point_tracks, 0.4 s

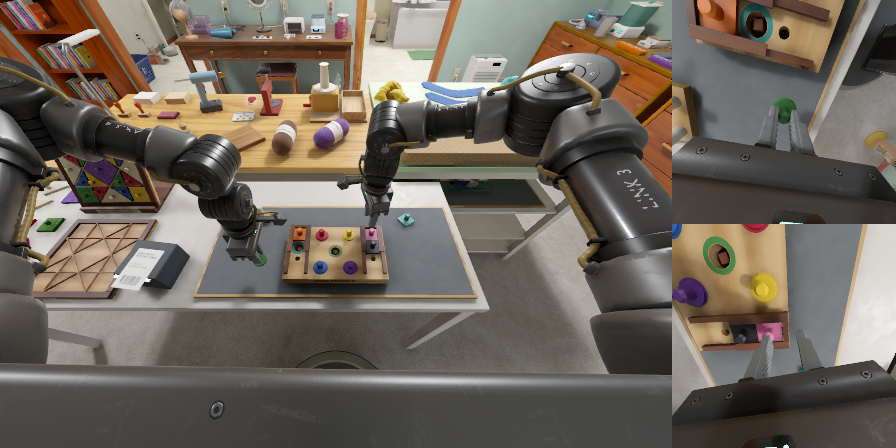R 101 -19 665, 0 60 80, -17 -79 59, 33. L -206 82 590, 0 60 80, 0 80 -60, 16. Base. Head 1 53. Camera 623, 0 -60 -80
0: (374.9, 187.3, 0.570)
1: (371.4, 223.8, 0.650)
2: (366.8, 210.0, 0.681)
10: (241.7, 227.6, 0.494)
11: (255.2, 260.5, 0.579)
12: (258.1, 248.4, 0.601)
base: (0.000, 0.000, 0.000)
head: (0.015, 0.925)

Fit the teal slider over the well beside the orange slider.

0: (397.8, 180.4, 0.586)
1: (393.1, 216.6, 0.666)
2: (384.9, 204.0, 0.697)
10: (285.6, 218.8, 0.505)
11: (292.9, 251.3, 0.592)
12: (294.1, 241.9, 0.609)
